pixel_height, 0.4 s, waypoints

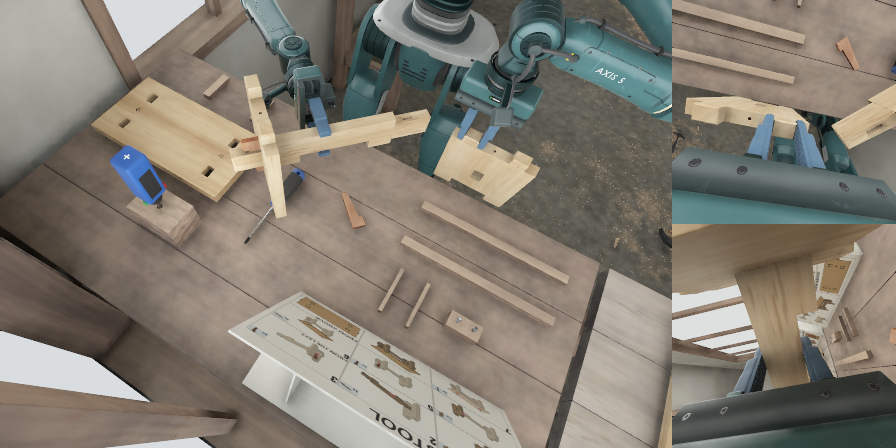R 9 543 441, 28 1 -96, -1 100 1, 44. L 270 525 447, -1 100 0, -85 -1 52, 28. Base. Camera 750, 5 89 45, 100 -6 0

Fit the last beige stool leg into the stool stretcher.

R311153195500535501490 L487109320493500485490 B500500500
